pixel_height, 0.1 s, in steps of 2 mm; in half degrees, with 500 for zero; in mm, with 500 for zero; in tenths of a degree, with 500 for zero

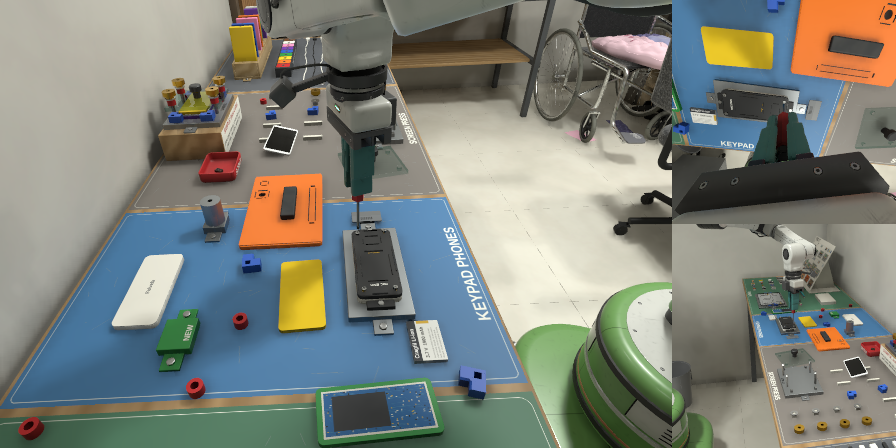R 18 291 476, 0 100 0, -34 0 94, 15. Base. Camera 1208, -3 61 79, 100 4 0

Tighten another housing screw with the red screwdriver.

R358180459500443500485 B500500500
